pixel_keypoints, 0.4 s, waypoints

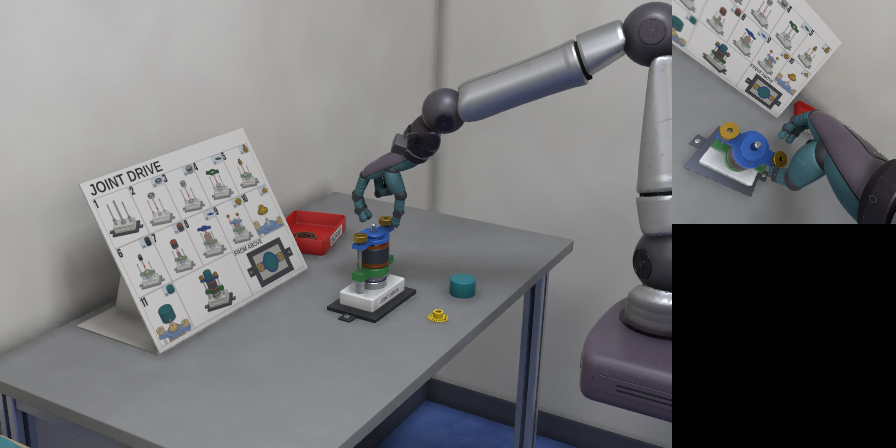R 80 -13 1758, 1 94 35, -83 -19 52, 46, tips 15 17 124, 24 78 125, 6 79 125, -10 41 59, -22 40 53. Base. Camera 749, 0 -94 -35

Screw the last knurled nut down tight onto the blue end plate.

R526390503543491502508481503t500496500i500503500m500502500r500499506l500499505 B500500500
